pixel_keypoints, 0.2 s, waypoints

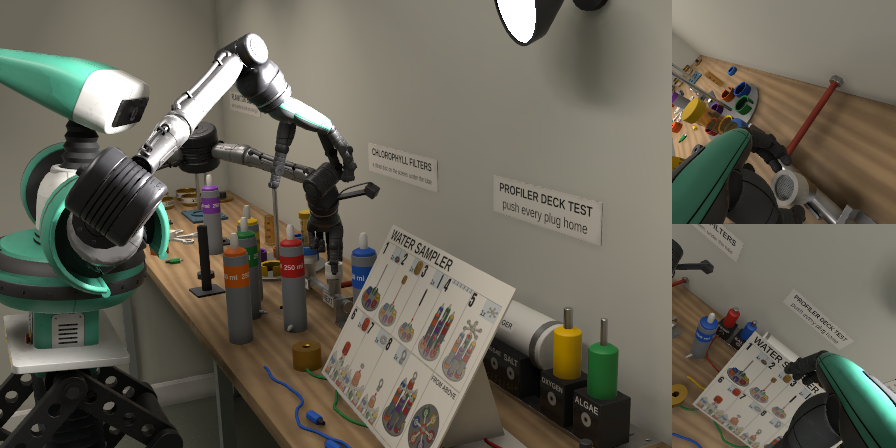R -43 -75 1340, 4 97 23, 91 -13 39, 96, tips 15 -12 123, 21 106 124, 4 106 125, -13 107 122, -28 104 102. L -3 89 1821, 5 99 15, -1 15 -99, 46, tips 15 -16 124, 24 -77 125, 6 -77 125, -10 -40 66, -22 -39 60. Base. Camera 623, -4 -97 -23

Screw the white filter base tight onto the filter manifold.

R468316500 L493479499504563502491557498t499500500i499500500m500500500r500500500l500500500 B500500500
